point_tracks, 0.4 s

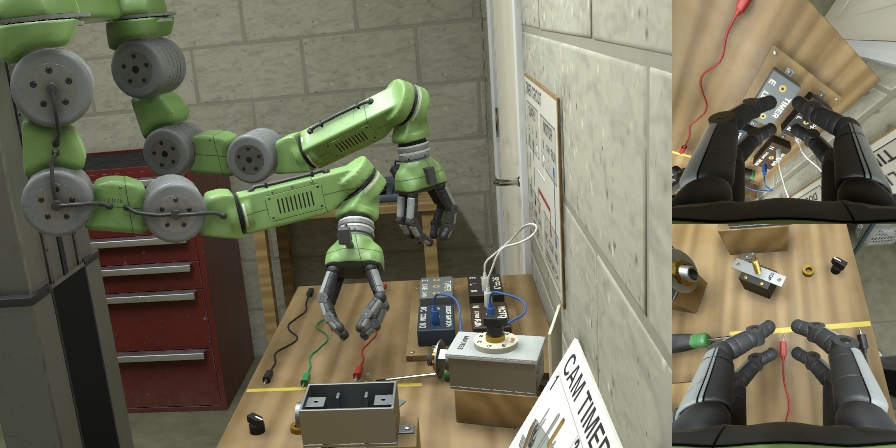R 25 161 1207, -5 91 -42, -98 4 20, 17, tips 18 -17 147, 18 16 147, -18 16 147, -18 -17 146. L 180 22 1472, 22 95 20, 88 -28 38, 16, tips 18 16 147, 18 -16 147, -18 -16 146, -18 16 146. Base. Camera 544, -10 -96 -25
0: (354.0, 255.1, 1.257)
1: (362.9, 326.5, 1.203)
2: (339.7, 326.9, 1.211)
3: (0.018, -0.017, 0.147)
4: (0.018, 0.016, 0.147)
5: (-0.018, 0.016, 0.147)
6: (-0.018, -0.017, 0.146)
10: (417.6, 173.1, 1.448)
11: (438.0, 231.7, 1.479)
12: (422.1, 237.2, 1.465)
13: (0.018, 0.016, 0.147)
14: (0.018, -0.016, 0.147)
15: (-0.018, -0.016, 0.146)
16: (-0.018, 0.016, 0.146)
base: (0.000, 0.000, 0.000)

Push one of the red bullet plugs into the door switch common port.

0: (360.2, 276.5, 1.299)
1: (365.9, 336.5, 1.216)
2: (343.0, 337.0, 1.223)
10: (400.0, 176.7, 1.486)
11: (417.8, 233.9, 1.522)
12: (399.9, 237.8, 1.517)
13: (0.018, 0.016, 0.146)
15: (-0.018, -0.017, 0.146)
